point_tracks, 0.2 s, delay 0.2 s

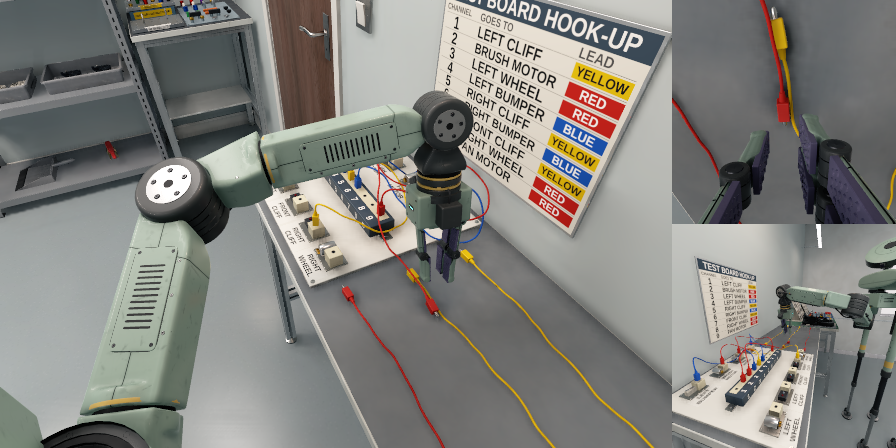R 164 73 662, 9 88 48, 97 -18 15, 22. Base. Camera 593, -4 -75 -66
0: (436.7, 201.9, 0.605)
1: (422.3, 269.8, 0.659)
2: (446.0, 264.8, 0.666)
base: (0.000, 0.000, 0.000)

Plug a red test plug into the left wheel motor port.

0: (438.1, 216.5, 0.603)
1: (420.4, 277.6, 0.670)
2: (443.2, 271.6, 0.678)
